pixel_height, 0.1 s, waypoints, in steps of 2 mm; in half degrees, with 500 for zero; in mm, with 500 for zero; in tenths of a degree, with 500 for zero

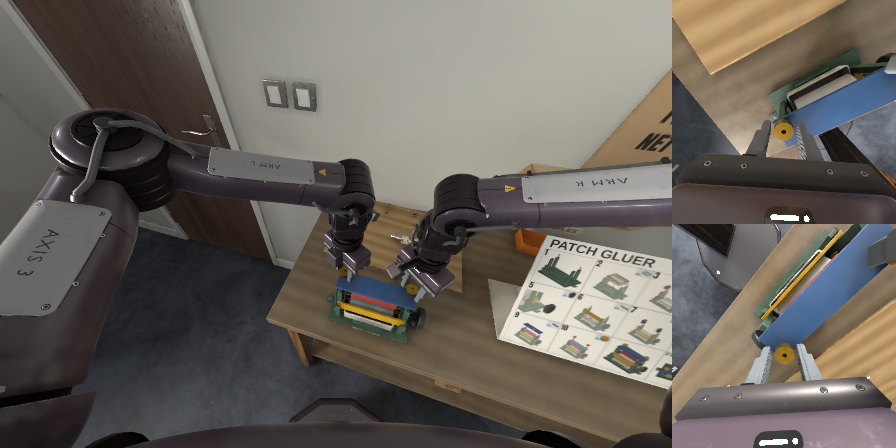R 186 506 260, 0 100 0, -53 0 85, 36. L 24 506 311, 0 100 0, 64 0 -77, 36. Base. Camera 1451, 0 73 69, 100 0 0

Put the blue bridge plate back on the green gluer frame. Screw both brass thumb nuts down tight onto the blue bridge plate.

R411289472500472499464 L344270473500472500464 B500500500
